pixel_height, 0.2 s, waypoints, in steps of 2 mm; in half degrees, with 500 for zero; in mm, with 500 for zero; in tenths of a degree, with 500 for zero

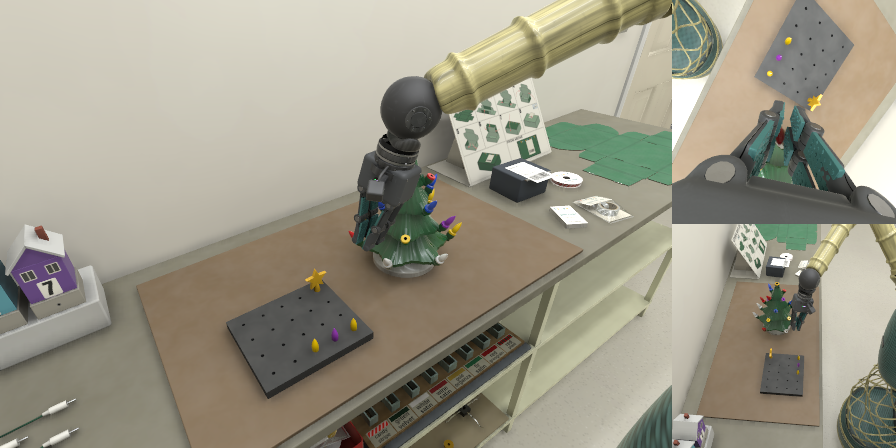R 39 400 580, -26 97 5, -72 -23 65, 11. Base. Camera 1466, -3 54 84, 100 5 0

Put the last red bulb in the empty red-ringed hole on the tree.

R405195553509479511489 B501500500
